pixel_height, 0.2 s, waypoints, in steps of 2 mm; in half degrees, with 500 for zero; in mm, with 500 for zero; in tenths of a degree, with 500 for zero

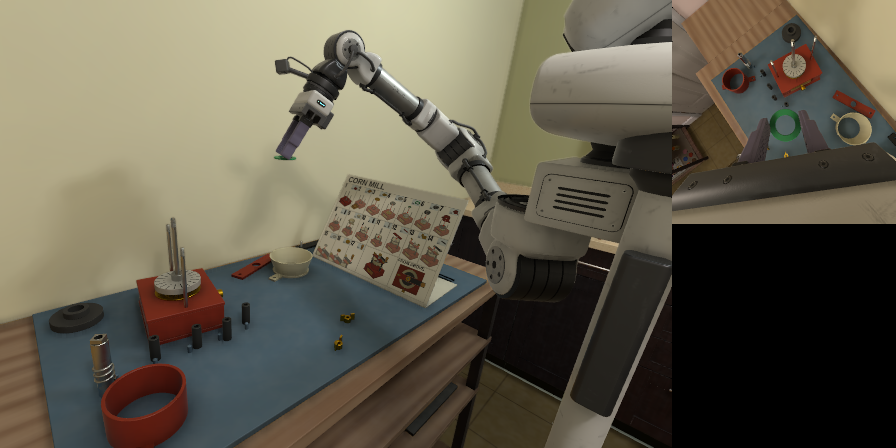R -97 72 690, -47 87 -17, -34 0 94, 41. Base. Camera 1362, 2 30 95, 100 -7 0

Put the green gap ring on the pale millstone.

R284150645500500500498 B497538500
